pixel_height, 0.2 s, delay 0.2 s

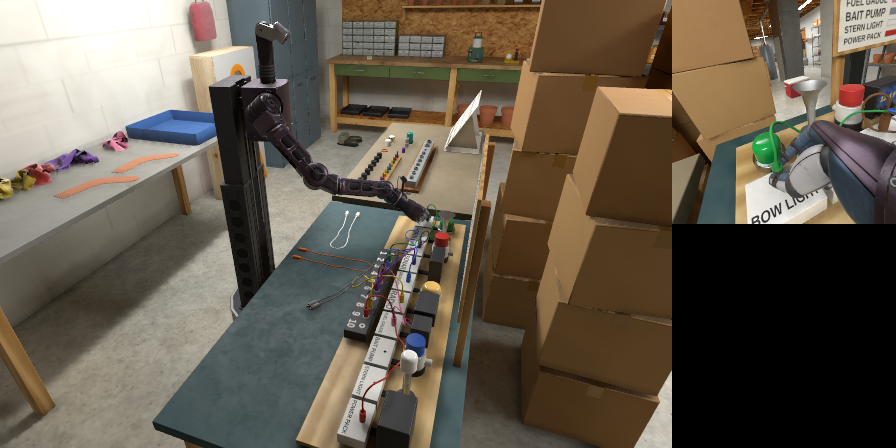R 338 768 1388, 64 65 40, 51 3 -86, 2, tips 13 28 104, 14 49 105, 6 37 54, -8 34 49, -18 33 45. Base. Camera 838, -1 50 87, 100 2 0

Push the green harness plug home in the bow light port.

R426216062500500500498t504525489i504476488m500500499r500501499l500501499 B500500500
